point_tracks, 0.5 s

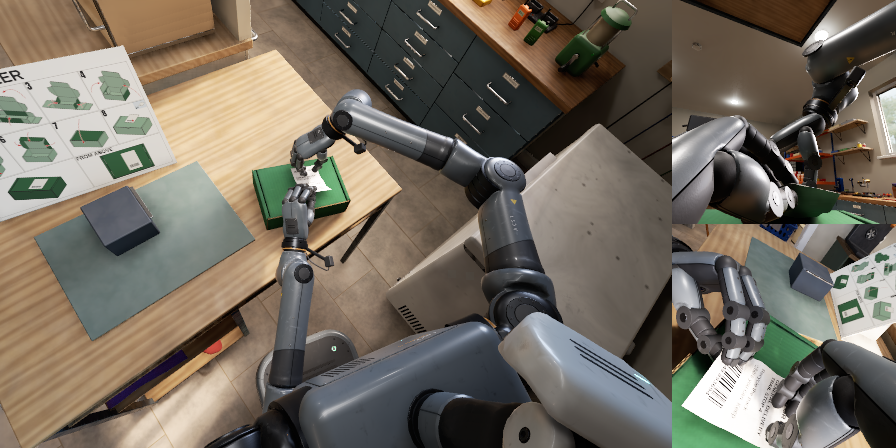R -73 -153 893, -10 44 89, -96 18 -20, 14, tips 17 32 124, 25 62 124, 6 62 125, -14 63 121. L -64 -83 850, 29 -65 70, 27 76 59, 0, tips 16 -42 123, 24 -55 124, 6 -55 124, -13 -53 120. Base. Camera 1645, 20 -40 -89
0: (310.2, 139.1, 0.786)
1: (314.5, 167.2, 0.897)
2: (302.7, 169.0, 0.890)
3: (0.017, 0.032, 0.124)
4: (0.025, 0.062, 0.124)
5: (0.006, 0.062, 0.125)
6: (-0.014, 0.063, 0.121)
10: (293.6, 221.2, 0.766)
11: (312.0, 194.9, 0.856)
12: (309.6, 188.8, 0.844)
13: (0.016, -0.042, 0.123)
14: (0.024, -0.055, 0.124)
15: (0.006, -0.055, 0.124)
16: (-0.013, -0.053, 0.120)
base: (0.000, 0.000, 0.000)

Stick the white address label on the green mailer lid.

0: (309.1, 144.0, 0.805)
1: (315.4, 170.5, 0.915)
2: (303.6, 172.6, 0.910)
4: (0.025, 0.063, 0.125)
10: (293.5, 221.2, 0.766)
11: (312.0, 194.9, 0.856)
12: (309.6, 188.8, 0.844)
13: (0.018, -0.051, 0.120)
14: (0.024, -0.050, 0.122)
15: (0.006, -0.052, 0.122)
16: (-0.013, -0.053, 0.121)
base: (0.000, 0.000, 0.001)
